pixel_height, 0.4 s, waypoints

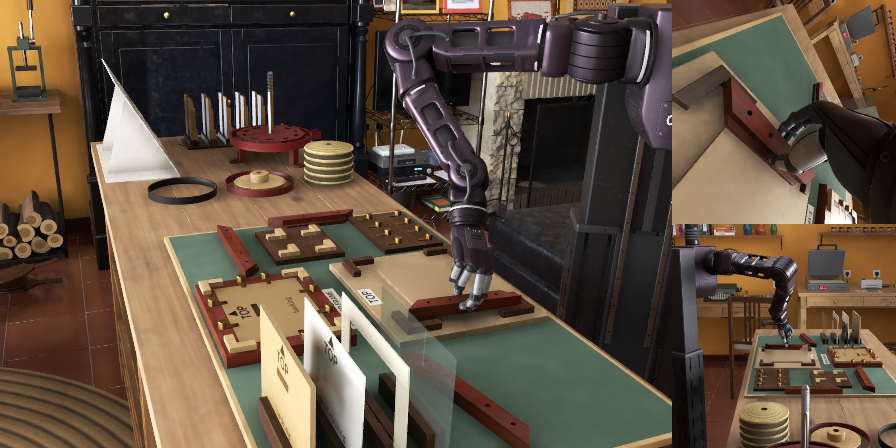R 216 516 1041, -26 96 -1, 26 7 -96, 21, tips 13 21 105, 20 55 105, 5 55 105, -9 35 47, -18 35 43. Base. Camera 568, 1 35 94, 100 -2 0

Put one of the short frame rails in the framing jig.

R465301051500492500485t502518495i499491497m500494497r500500500l500500500 B500500500
